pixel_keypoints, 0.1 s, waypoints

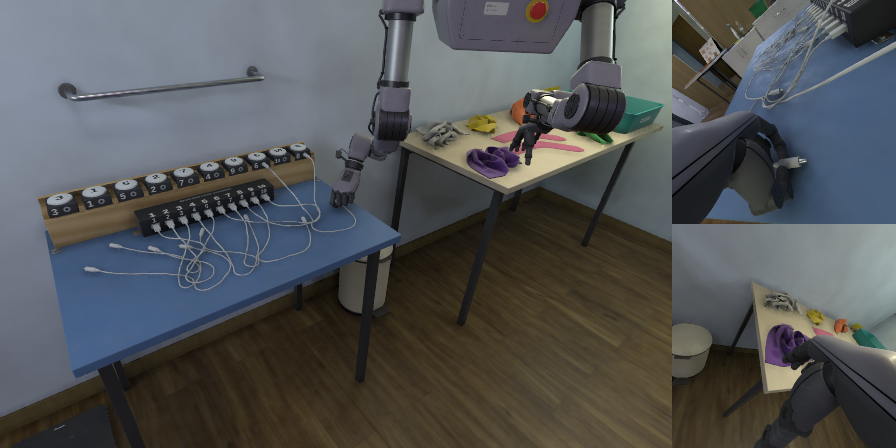R 617 -231 1324, -4 84 54, 1 -54 84, 96, tips 15 -12 123, 26 105 124, 5 106 125, -16 106 122, -40 102 103. L 18 -62 1402, 1 82 57, 51 -49 70, 0, tips 15 -37 107, 22 -57 108, 5 -44 71, -11 -40 63, -27 -38 58. Base. Camera 695, 4 -84 -54

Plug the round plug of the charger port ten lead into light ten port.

R694343500 L504419492506464492503467492t504483492i499516490m500500497r500500497l500500497 B500500500
